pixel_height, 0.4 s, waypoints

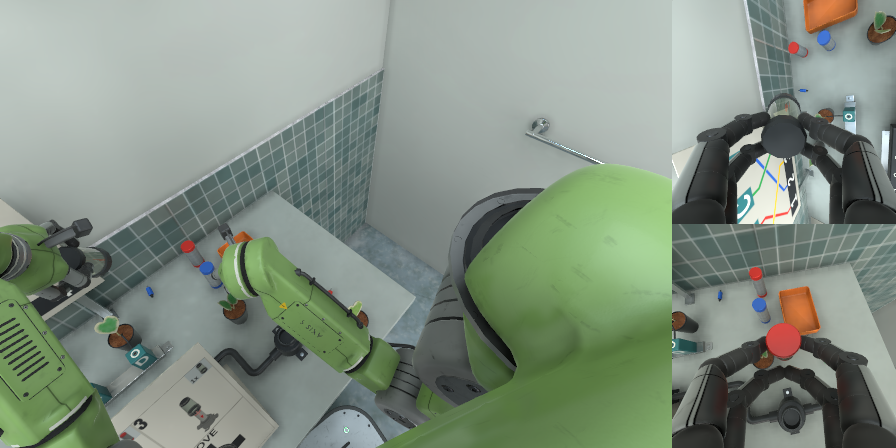R -203 599 331, -35 82 44, 79 0 62, 27, tips 18 -21 146, 18 22 146, -18 6 142, -18 -6 142. L -449 455 267, -28 84 46, 51 54 -67, 29, tips 19 22 145, 18 -23 145, -18 -22 146, -18 23 145. Base. Camera 814, 0 80 60, 100 0 0

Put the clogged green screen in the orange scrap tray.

R240241132500502500485t500516494i500477491m500493497r500506497 L067260359500500500486t499476489i504535483m504534483r504465483 B500500500
